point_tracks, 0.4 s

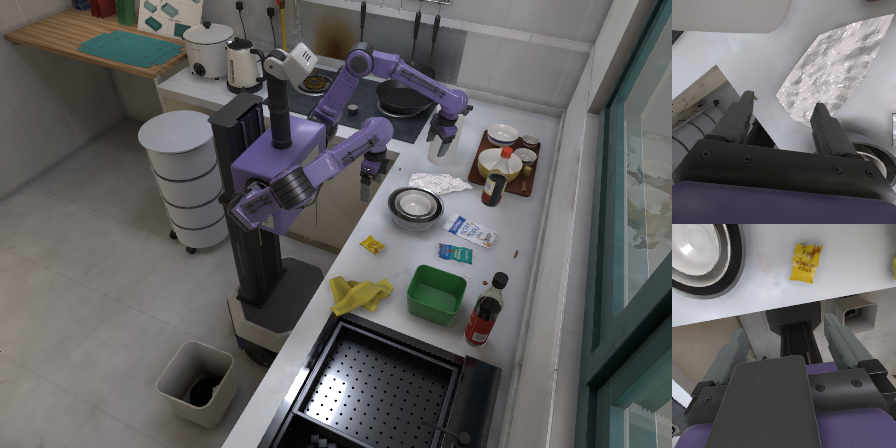R 112 -114 1418, -2 71 70, -42 63 -65, 94. L 369 -288 1663, -11 56 82, 39 78 -49, 70. Base. Camera 1899, 2 -71 -70
0: (373.3, 155.8, 1.334)
1: (376.9, 176.7, 1.456)
2: (363.7, 197.8, 1.381)
10: (444.8, 120.5, 1.564)
11: (441.0, 153.5, 1.641)
12: (429.0, 136.5, 1.685)
base: (0.000, 0.000, 0.000)

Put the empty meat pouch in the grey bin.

0: (373.4, 155.9, 1.334)
1: (376.9, 176.8, 1.456)
2: (363.7, 197.9, 1.381)
10: (443.3, 143.0, 1.604)
11: (440.0, 177.2, 1.658)
12: (434.3, 162.2, 1.721)
